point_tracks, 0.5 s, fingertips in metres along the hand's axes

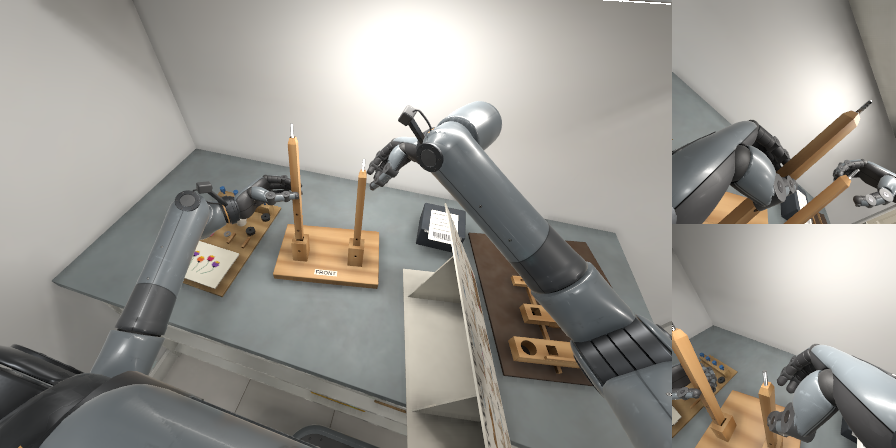R 85 -101 617, -59 59 55, 11 -62 78, 36, tips 17 20 123, 26 73 125, 6 73 125, -15 73 121. L -97 -76 669, 100 7 -7, -10 67 -73, 11, tips 17 -32 123, 25 -60 125, 6 -59 125, -14 -58 121. Base. Head 17 49. Camera 685, 0 -66 -75
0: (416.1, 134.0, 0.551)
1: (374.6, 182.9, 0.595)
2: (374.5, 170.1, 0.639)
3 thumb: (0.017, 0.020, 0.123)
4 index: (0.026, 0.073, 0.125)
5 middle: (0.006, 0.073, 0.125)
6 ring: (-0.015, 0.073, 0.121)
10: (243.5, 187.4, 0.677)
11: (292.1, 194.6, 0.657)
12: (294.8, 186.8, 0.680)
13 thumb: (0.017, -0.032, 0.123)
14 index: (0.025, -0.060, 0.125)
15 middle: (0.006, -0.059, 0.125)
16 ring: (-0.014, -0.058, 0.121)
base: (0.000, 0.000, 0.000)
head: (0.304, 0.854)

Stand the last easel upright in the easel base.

0: (416.1, 134.0, 0.551)
1: (374.5, 182.9, 0.595)
2: (374.5, 170.1, 0.639)
10: (243.9, 191.1, 0.680)
11: (293.0, 196.6, 0.667)
12: (294.6, 191.2, 0.681)
13 thumb: (0.024, -0.076, 0.098)
14 index: (0.023, -0.032, 0.111)
15 middle: (0.006, -0.045, 0.119)
16 ring: (-0.013, -0.050, 0.118)
head: (0.306, 0.853)
